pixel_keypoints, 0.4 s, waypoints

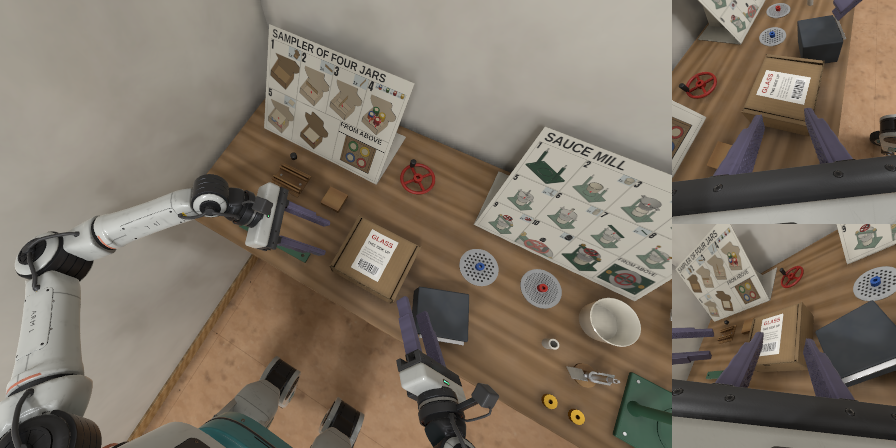R 160 181 636, -2 -62 79, 70 55 46, 60. L -35 30 710, 74 31 60, -15 94 -31, 60. Base. Camera 1624, -6 -33 -94

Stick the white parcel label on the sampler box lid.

done
